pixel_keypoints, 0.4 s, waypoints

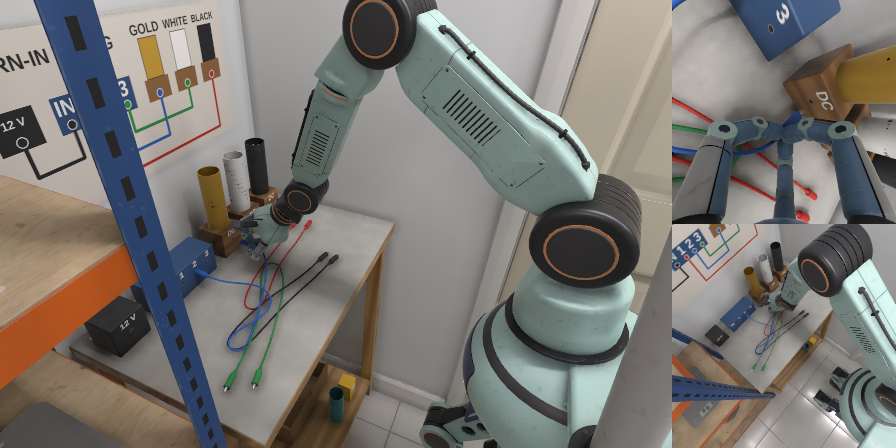R -203 49 955, -58 46 67, 5 -80 59, 1, tips 0 -9 133, 5 3 130, -8 6 134. Base. Camera 627, 0 -82 -57

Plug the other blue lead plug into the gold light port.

R432491508407530509409523504t500509494i493496495m511492491 B500500500
